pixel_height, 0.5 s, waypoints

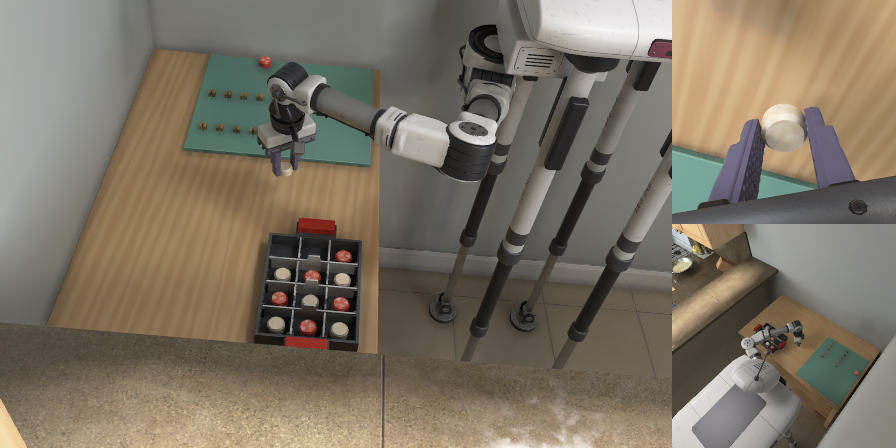R -27 1048 1121, -1 100 4, -86 1 -50, 31. Base. Camera 1140, 6 74 68, 100 -8 0

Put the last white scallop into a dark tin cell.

R315235077496476499499
